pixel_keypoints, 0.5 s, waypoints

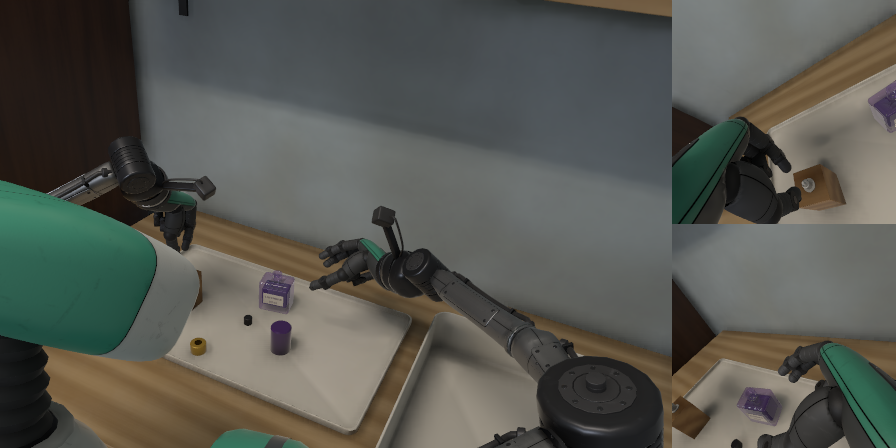R -22 80 916, -86 34 37, 20 -45 87, 68, tips 15 5 124, 24 88 126, 6 88 125, -10 41 66, -22 39 60. L -271 43 938, -9 87 48, -19 45 -87, 8, tips 15 -29 124, 16 -62 124, 6 -43 74, -10 -40 65, -21 -39 59. Base. Camera 638, 9 -87 -48

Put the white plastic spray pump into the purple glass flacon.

R538564565469603558482562557t500500500i500500500m500501500r500500500l501500500 L342442500340542497350528502t499503500i498495501m500500501r500500501l500500501 B500500500
